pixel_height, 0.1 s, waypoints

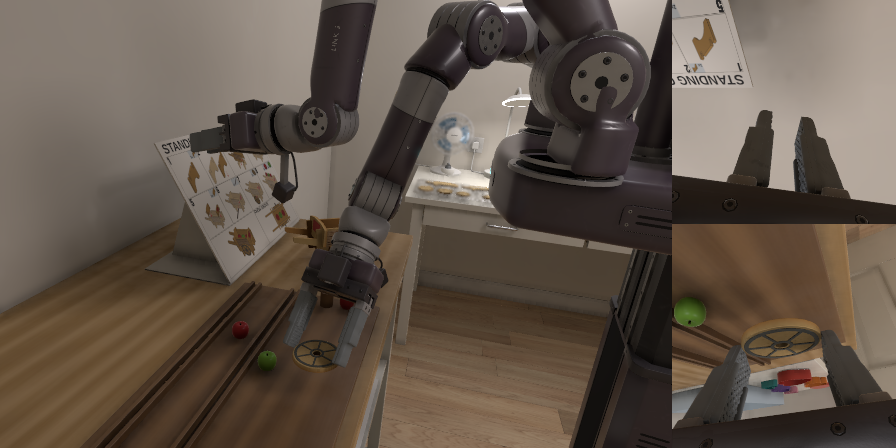R -2 354 515, -31 76 -57, 88 0 -48, 64. L -193 135 717, -84 26 47, -52 -19 -83, 22. Base. Camera 432, 2 33 94, 100 -7 0

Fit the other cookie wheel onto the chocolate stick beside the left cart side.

R316342084500500500496 L205142297499500499500 B500500500
